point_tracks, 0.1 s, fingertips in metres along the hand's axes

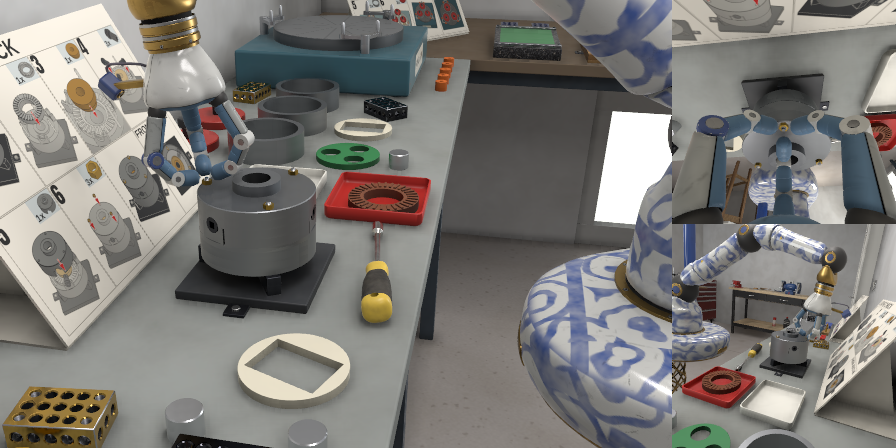R -146 -51 840, 16 91 39, 72 -38 58, 17, tips 0 -17 132, 14 9 132, -15 8 133. Base. Camera 426, 0 -91 -42
0: (179.4, 73.1, 0.793)
1: (191.3, 183.8, 0.829)
2: (218.6, 172.4, 0.851)
3 thumb: (0.000, -0.017, 0.132)
4 index: (0.014, 0.009, 0.132)
5 middle: (-0.015, 0.008, 0.133)
base: (0.000, 0.000, 0.000)

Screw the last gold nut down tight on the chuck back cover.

0: (183.0, 55.5, 0.785)
1: (191.8, 170.6, 0.813)
2: (223.7, 154.9, 0.849)
3 thumb: (0.000, -0.026, 0.132)
4 index: (0.022, 0.013, 0.132)
5 middle: (-0.022, 0.012, 0.133)
